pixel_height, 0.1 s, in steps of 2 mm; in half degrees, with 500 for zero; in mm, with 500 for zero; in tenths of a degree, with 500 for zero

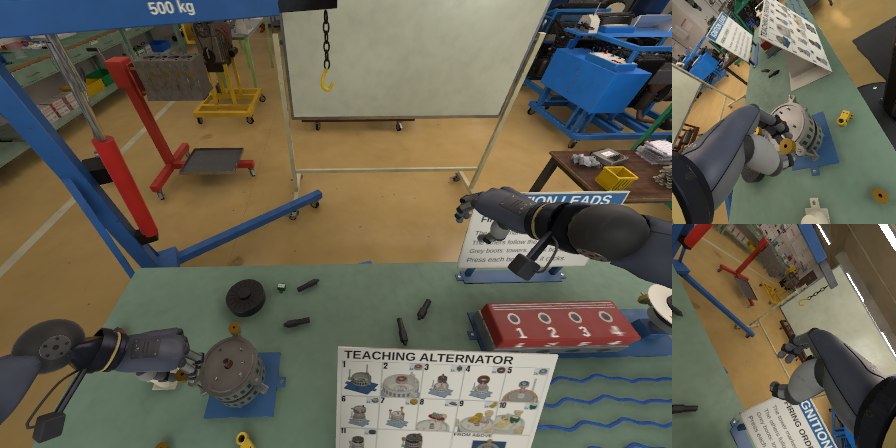R 285 401 380, 5 92 40, -54 -31 78, 39, tips 15 20 124, 24 74 126, 6 74 126, -10 40 66, -21 39 60. L -309 595 155, 0 100 -1, -96 0 -28, 19, tips 15 -28 124, 24 -62 126, 5 -62 126, -10 -42 56, -22 -42 51. Base. Camera 1604, 0 72 69, 100 0 0

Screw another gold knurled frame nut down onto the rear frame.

R472226602500500500499t500500500i500500500m500501500r500500500l500500500 L183374501500500500485t502482495i498510497m500509497r500500500l500500500 B500500500
